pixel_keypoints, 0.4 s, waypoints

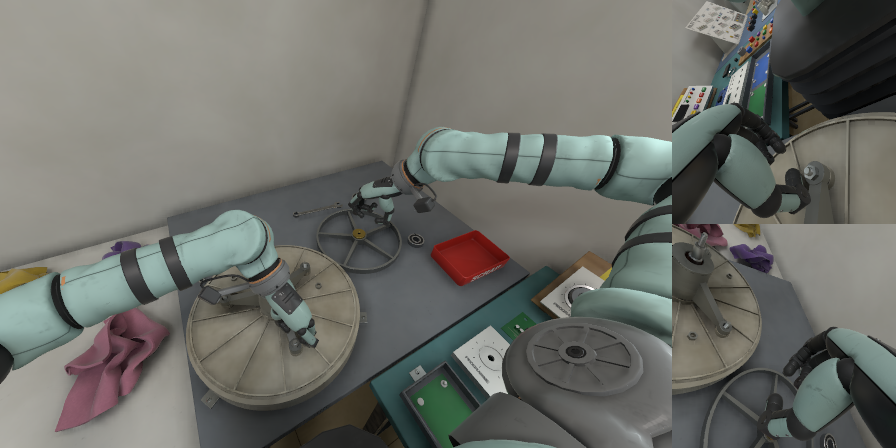R 71 -7 556, -5 73 68, -90 -32 29, 13, tips 14 22 91, 14 57 91, 5 37 62. L -70 197 457, -4 74 68, -84 -39 38, 11, tips 15 -22 91, 14 -56 92, 5 -37 62. Base. Head -30 38. Camera 560, 4 -73 -68

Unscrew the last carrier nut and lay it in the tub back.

R541421499540498497523489501t500500500i500500500m500500500 L456624550452666543468683542i500499500m500500500 B500500500 E499500
